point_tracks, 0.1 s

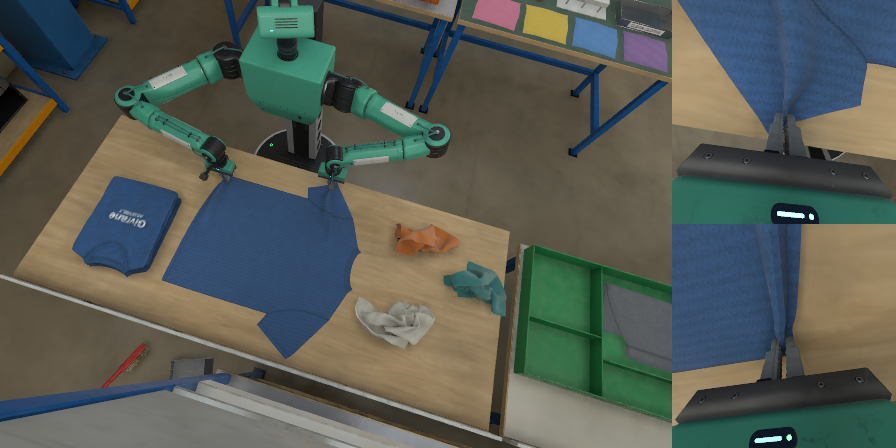R -467 -197 1455, -8 38 92, -96 -29 4, 7. L -20 -170 1481, -7 38 92, -96 -28 4, 4. Base. Camera 2123, 8 -37 -93
0: (218.0, 161.1, 1.344)
1: (227.6, 177.4, 1.455)
2: (221.7, 175.6, 1.456)
10: (332.2, 168.9, 1.370)
11: (327.7, 182.8, 1.481)
12: (332.9, 184.3, 1.480)
base: (0.000, 0.000, 0.000)

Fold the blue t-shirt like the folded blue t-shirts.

0: (218.2, 161.5, 1.347)
1: (228.1, 177.7, 1.457)
2: (221.9, 175.9, 1.458)
10: (332.1, 169.2, 1.372)
11: (328.0, 183.1, 1.483)
12: (332.5, 184.4, 1.482)
